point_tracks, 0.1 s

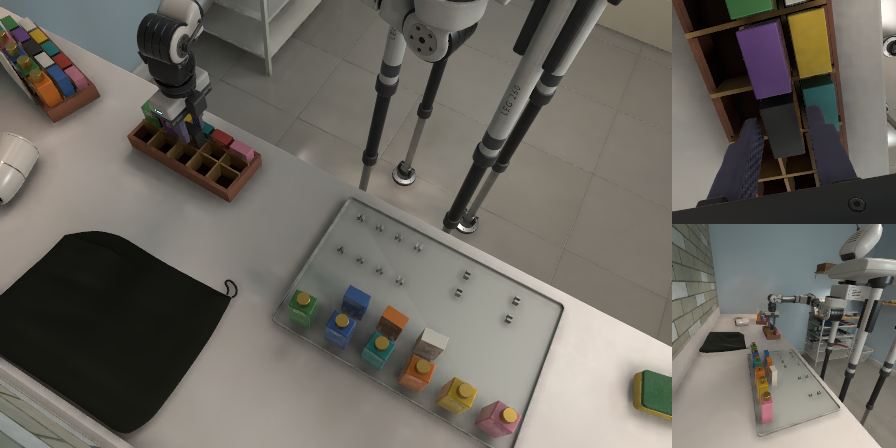R -283 -186 1001, -6 47 88, 51 -75 43, 33. Base. Camera 901, 5 -46 -89
0: (177.0, 84.6, 0.895)
1: (181.3, 137.0, 0.990)
2: (198.5, 118.9, 1.013)
base: (0.000, 0.000, 0.000)

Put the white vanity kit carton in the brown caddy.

0: (175.0, 78.1, 0.881)
1: (179.5, 131.9, 0.976)
2: (197.0, 113.6, 0.999)
